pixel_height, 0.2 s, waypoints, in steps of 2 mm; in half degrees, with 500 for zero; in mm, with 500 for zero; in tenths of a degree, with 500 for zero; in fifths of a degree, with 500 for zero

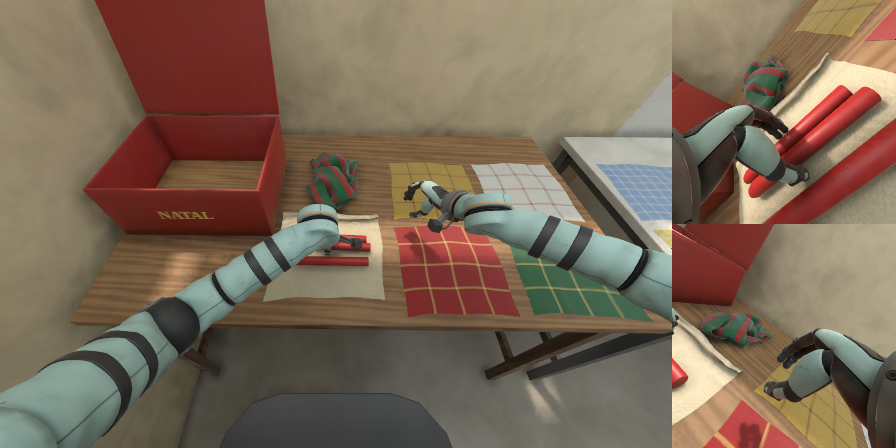R 183 490 452, -35 90 27, -16 -34 93, 31, tips 13 17 104, 17 62 105, 4 62 105. L -21 577 410, 0 100 0, 0 0 -100, 55, tips 12 -5 105, 18 -73 105, 3 -73 105. Base. Head 0 46. Camera 1397, 0 78 63, 100 0 0

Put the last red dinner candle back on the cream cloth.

R410205453500500500501t500500500 L327237415500500500501t500499500i500499500m500500500 B500500500
